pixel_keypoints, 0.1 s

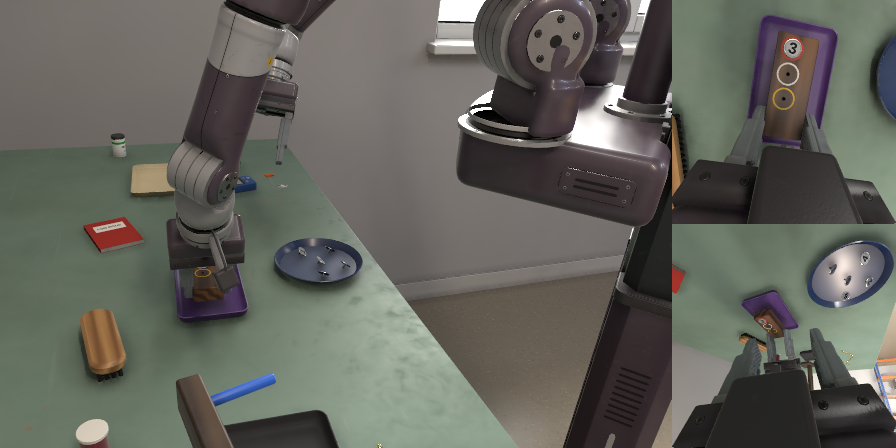R -129 -118 931, -15 98 -10, 98 16 9, 60. L -184 85 804, -15 64 75, 96 -8 26, 43. Camera 484, 6 -90 -44

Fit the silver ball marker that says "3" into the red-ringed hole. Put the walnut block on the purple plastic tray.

R434290499398386499446399499 L371513502390587500354593504
